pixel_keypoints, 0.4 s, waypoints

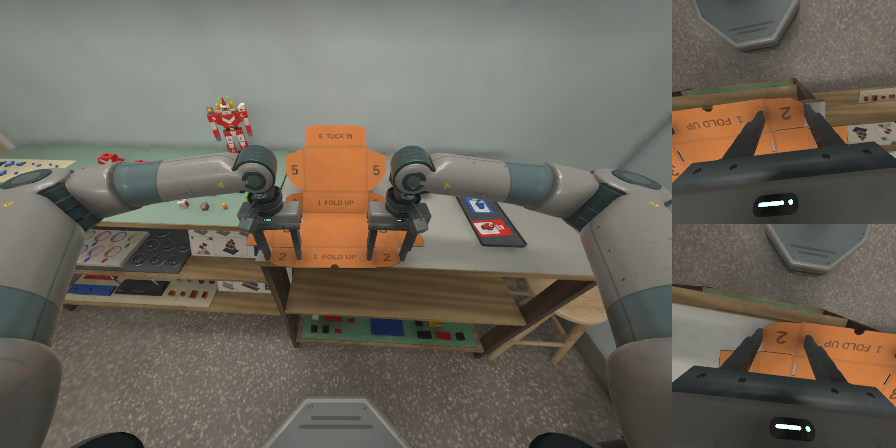R 133 83 599, -2 71 71, -100 -3 -1, 77. L -141 81 601, 2 71 71, -100 1 2, 73. Base. Head 0 45. Camera 496, 0 -71 -71

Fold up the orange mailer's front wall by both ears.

R546495496562541487528545503 L448494497434540489465543504 B500500500
